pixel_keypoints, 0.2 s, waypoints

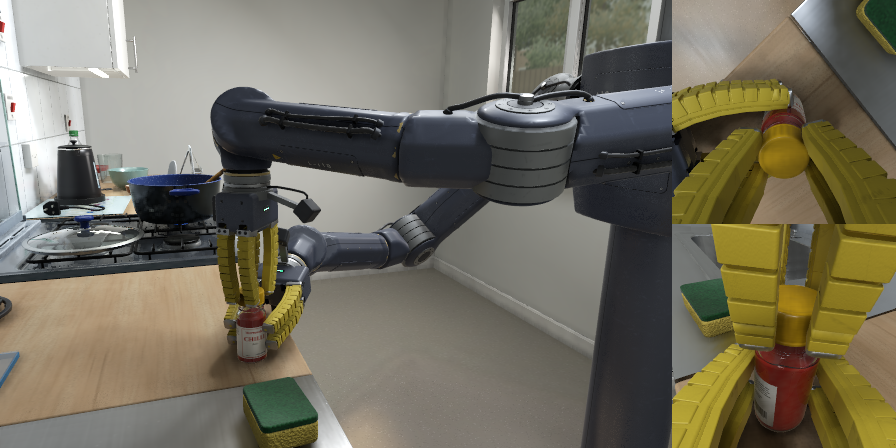R -124 160 714, -25 45 -86, -97 -6 25, 39. L -123 102 703, -1 98 22, -30 21 -93, 27. Camera 1255, 1 -98 -22

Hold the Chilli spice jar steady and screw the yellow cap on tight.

R443593500431664502400659498 L412484500409608520421602481
